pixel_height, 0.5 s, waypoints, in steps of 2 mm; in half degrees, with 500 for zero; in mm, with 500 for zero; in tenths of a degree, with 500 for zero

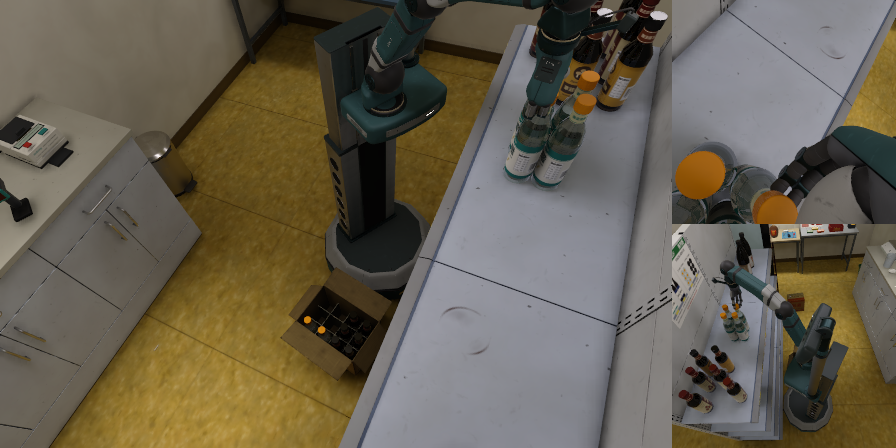R 355 611 649, 35 80 49, -45 60 -66, 34, tips 14 22 124, 22 71 125, 4 70 125. Base. Camera 2104, -8 85 53, 100 10 0

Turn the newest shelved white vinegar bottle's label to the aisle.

R546096747500501500485t502510498i499493499m500498500 B500500500
